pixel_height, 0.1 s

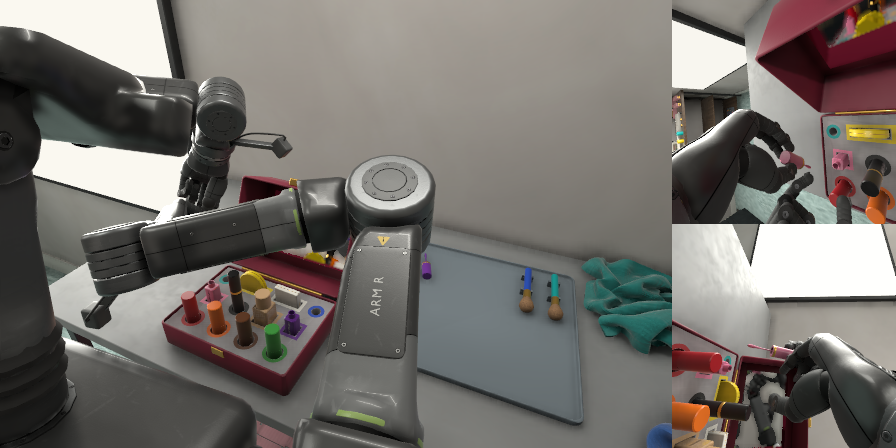R -210 391 553, 52 64 57, -62 -18 77, 17, tips 15 24 124, 15 69 126, 7 43 73, -10 41 63, -22 40 57. L -236 383 608, -29 87 -40, 26 -33 -91, 12, tips 15 -33 124, 24 -61 125, 6 -60 125, -10 -42 57, -22 -41 52. Base. Camera 559, 0 53 85, 100 0 0

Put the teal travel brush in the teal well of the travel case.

R226253162504517509499t500500500i500500500m499500502r500500502l501500502 L200226182515496489488t501492498i499504499m500504498r500500500l501501501 B500500500
